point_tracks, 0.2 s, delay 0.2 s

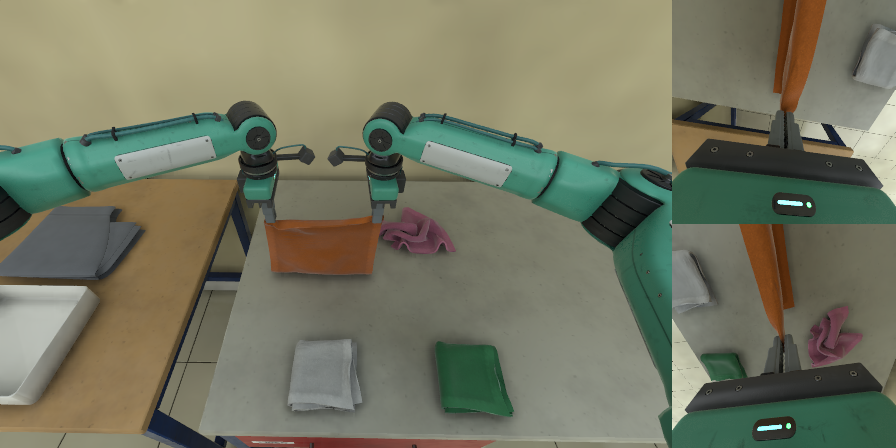R 90 -18 661, 1 69 72, -1 -72 69, 4. L -144 -18 657, 0 70 72, 1 72 -70, 3. Base. Head 0 46. Camera 1483, 0 -69 -72
0: (381.5, 170.3, 0.574)
1: (376.4, 218.6, 0.652)
2: (375.2, 211.0, 0.669)
10: (259.6, 169.7, 0.571)
11: (268.9, 218.3, 0.649)
12: (270.4, 211.2, 0.665)
base: (0.000, 0.000, 0.000)
head: (-0.002, 0.799)

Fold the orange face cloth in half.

0: (381.6, 191.5, 0.574)
1: (376.5, 237.0, 0.653)
2: (375.4, 229.5, 0.668)
10: (259.3, 191.1, 0.570)
11: (268.7, 237.0, 0.649)
12: (270.1, 230.0, 0.664)
